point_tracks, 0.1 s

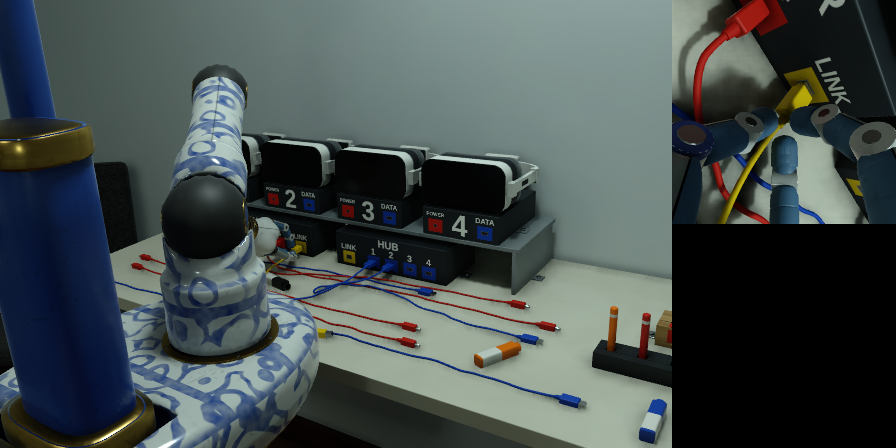R -113 60 1613, 51 30 80, 84 -35 -41, 10, tips 0 -13 147, 11 7 147, -11 7 147. Base. Camera 612, -6 -94 -33
0: (255.5, 234.1, 1.516)
1: (281.3, 251.1, 1.619)
2: (292.0, 246.7, 1.606)
3: (0.000, -0.013, 0.147)
4: (0.011, 0.007, 0.147)
5: (-0.011, 0.007, 0.147)
base: (0.000, 0.000, 0.000)

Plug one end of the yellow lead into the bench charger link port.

0: (255.2, 234.2, 1.516)
1: (282.8, 250.5, 1.617)
2: (290.1, 247.5, 1.608)
3: (0.000, -0.008, 0.147)
4: (0.006, 0.004, 0.147)
5: (-0.006, 0.004, 0.147)
